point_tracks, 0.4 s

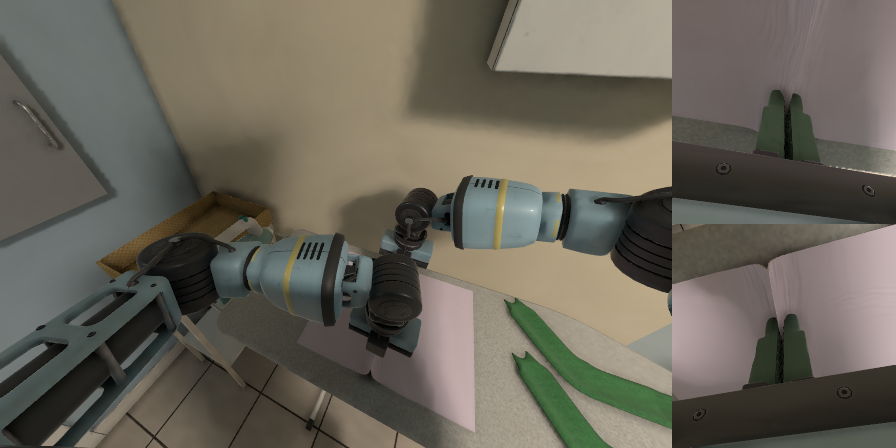R 163 130 586, 0 77 64, 90 28 -32, 3. L 82 247 449, 0 76 65, 90 28 -33, 3. Base. Head 2 40. Camera 1392, 0 -76 -65
0: (406.9, 239.9, 0.509)
1: (393.0, 271.3, 0.590)
2: (401.6, 274.3, 0.583)
10: (384.5, 316.8, 0.371)
11: (381.6, 349.0, 0.445)
12: (370.6, 343.7, 0.452)
base: (0.000, 0.000, 0.000)
head: (0.031, 0.702)

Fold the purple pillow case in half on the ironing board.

0: (425.6, 209.7, 0.438)
1: (406.7, 248.5, 0.523)
2: (417.8, 252.0, 0.515)
10: (405.6, 292.1, 0.298)
11: (399.5, 333.6, 0.374)
12: (384.4, 326.8, 0.383)
